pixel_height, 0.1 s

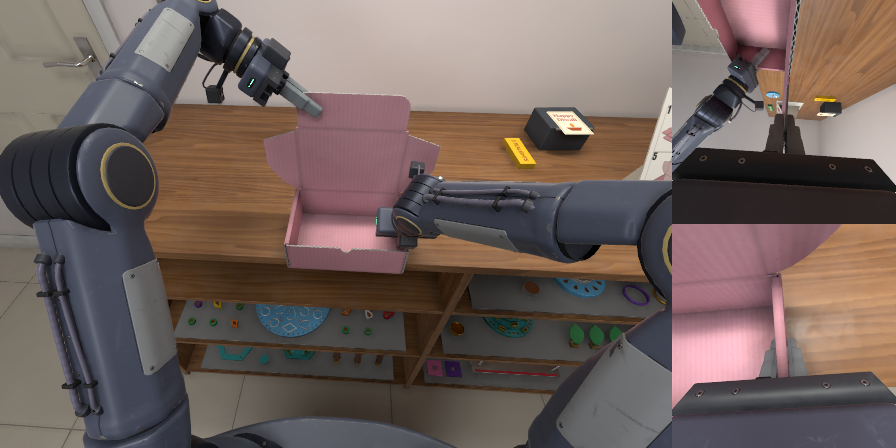R 133 525 448, 3 87 50, 100 0 -6, 9. L -38 283 526, 78 62 -5, 6 0 100, 2. Base. Camera 548, 0 74 67, 100 0 0

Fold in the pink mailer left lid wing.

R397232023501500500491 L314107264511500499498 B500500500
